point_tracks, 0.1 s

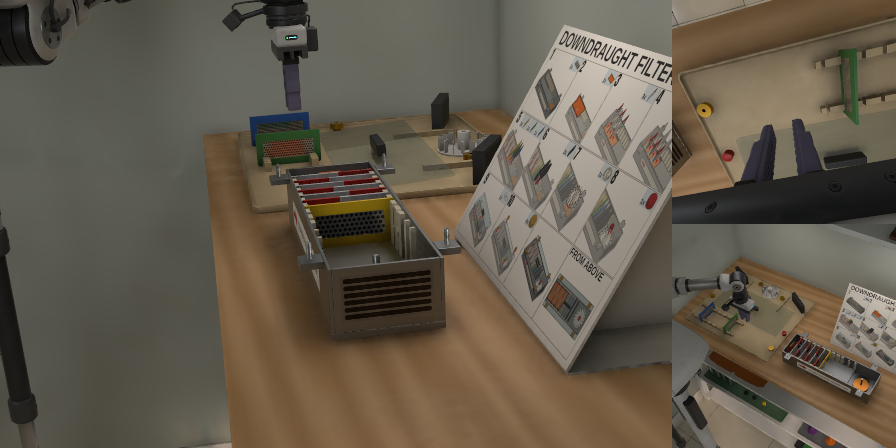R -68 -195 1612, 7 95 30, -15 -29 95, 20. Base. Camera 1232, -6 -95 -30
0: (285.9, 23.6, 1.576)
1: (293.7, 102.2, 1.593)
2: (291.0, 97.8, 1.631)
base: (0.000, 0.000, 0.000)

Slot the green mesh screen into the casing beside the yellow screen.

0: (280.4, 23.8, 1.640)
1: (287.8, 99.3, 1.657)
2: (285.3, 95.1, 1.695)
